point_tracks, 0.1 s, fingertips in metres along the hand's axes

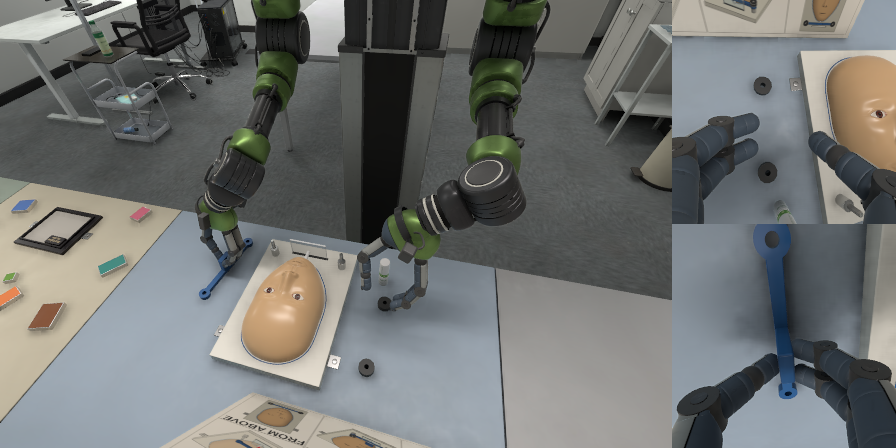R -259 75 748, -6 84 54, 91 27 -31, 6, tips 0 -10 145, 12 13 147, -12 13 146. L 80 115 554, -34 86 39, -87 -44 22, 40, tips 0 29 145, 12 -28 146, -12 -28 146. Base. Camera 1425, -5 -69 -72
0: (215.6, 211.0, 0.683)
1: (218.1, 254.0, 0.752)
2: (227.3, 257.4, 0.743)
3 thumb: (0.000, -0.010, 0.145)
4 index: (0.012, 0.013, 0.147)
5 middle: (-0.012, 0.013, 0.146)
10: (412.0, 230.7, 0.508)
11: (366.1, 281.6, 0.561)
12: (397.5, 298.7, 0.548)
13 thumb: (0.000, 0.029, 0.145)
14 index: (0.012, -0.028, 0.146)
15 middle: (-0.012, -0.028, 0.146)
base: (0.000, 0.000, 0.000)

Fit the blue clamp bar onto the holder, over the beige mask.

0: (215.0, 209.1, 0.680)
1: (218.9, 253.0, 0.747)
2: (225.9, 255.6, 0.741)
3 thumb: (0.000, 0.005, 0.137)
4 index: (0.012, 0.000, 0.141)
5 middle: (-0.012, 0.001, 0.141)
10: (412.1, 230.8, 0.508)
11: (366.1, 281.6, 0.561)
12: (397.7, 298.8, 0.548)
15 middle: (-0.012, -0.027, 0.146)
